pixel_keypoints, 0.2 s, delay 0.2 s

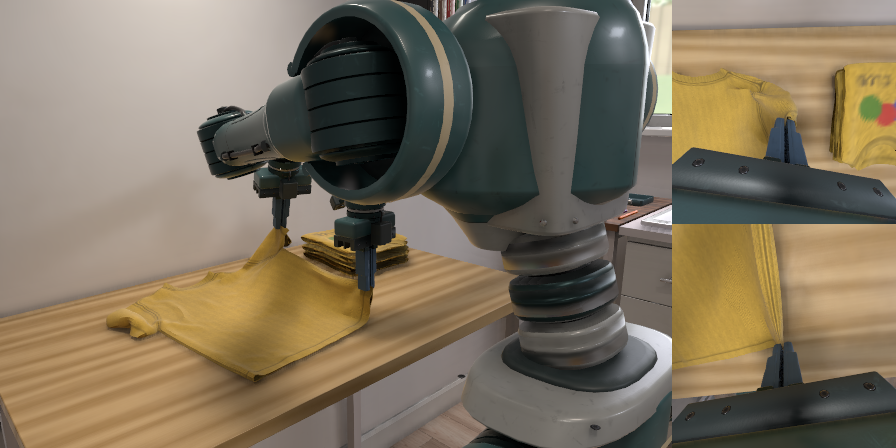R 53 103 926, 2 97 23, 69 -19 70, 2. L -120 -4 1127, -11 87 48, 90 -11 41, 3. Base. Camera 1186, -2 -97 -23

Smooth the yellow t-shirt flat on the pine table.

R527485498523588496533581500 L445416496447492497434494495
